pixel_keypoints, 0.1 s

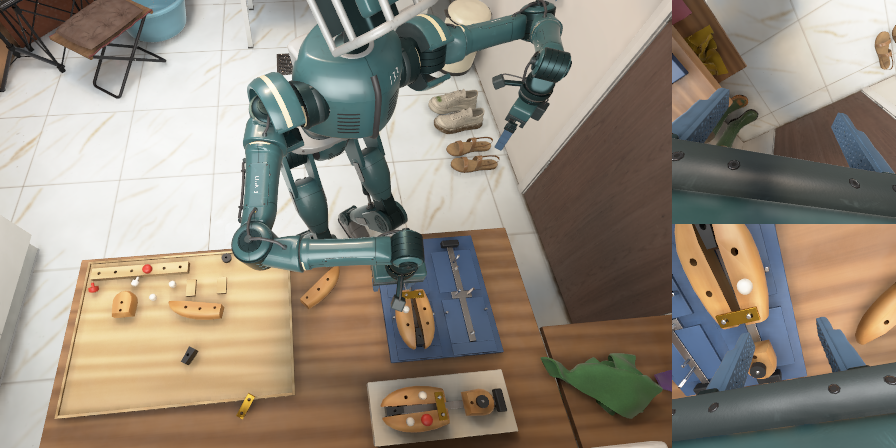R 133 145 918, -1 46 89, -100 7 -5, 67. L 456 -245 1012, -2 46 89, 59 -71 38, 110. Base. Camera 1756, 2 -46 -89

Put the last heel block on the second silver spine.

R532563498545588499509592498 L693308500682337500661383500 B500500500
